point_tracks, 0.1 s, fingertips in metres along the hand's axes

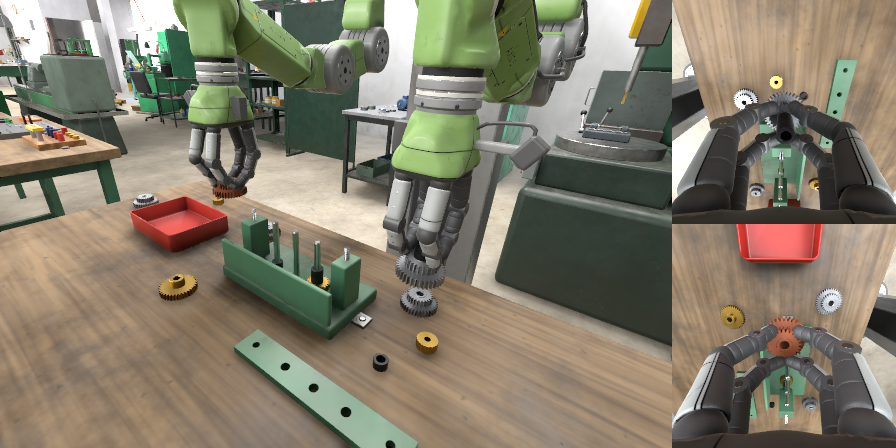R -180 -74 558, -3 90 43, 59 -33 74, 15, tips 20 -14 146, 18 17 146, -18 7 144, -18 -5 143. L 97 27 373, -3 90 44, -62 33 -72, 9, tips 20 11 146, 18 -14 146, -18 -5 143, -18 7 144. Base. Camera 1176, 3 -90 -44
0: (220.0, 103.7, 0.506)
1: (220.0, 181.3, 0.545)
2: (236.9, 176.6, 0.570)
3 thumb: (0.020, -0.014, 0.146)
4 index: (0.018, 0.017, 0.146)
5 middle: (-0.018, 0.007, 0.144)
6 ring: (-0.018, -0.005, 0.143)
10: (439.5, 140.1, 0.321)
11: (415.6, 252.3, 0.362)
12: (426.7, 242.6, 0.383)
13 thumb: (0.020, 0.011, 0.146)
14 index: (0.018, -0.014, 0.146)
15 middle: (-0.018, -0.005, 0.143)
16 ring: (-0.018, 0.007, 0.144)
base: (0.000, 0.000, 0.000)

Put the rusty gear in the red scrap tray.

0: (199.0, 102.4, 0.535)
1: (204.4, 175.1, 0.580)
2: (214.2, 172.5, 0.595)
3 thumb: (0.018, 0.010, 0.133)
4 index: (0.020, -0.018, 0.126)
5 middle: (-0.016, -0.012, 0.133)
6 ring: (-0.016, 0.014, 0.133)
10: (439.6, 138.8, 0.320)
11: (417.7, 249.8, 0.365)
12: (425.3, 243.1, 0.380)
13 thumb: (0.019, -0.001, 0.141)
14 index: (0.018, 0.005, 0.137)
15 middle: (-0.018, 0.006, 0.138)
16 ring: (-0.018, -0.005, 0.138)
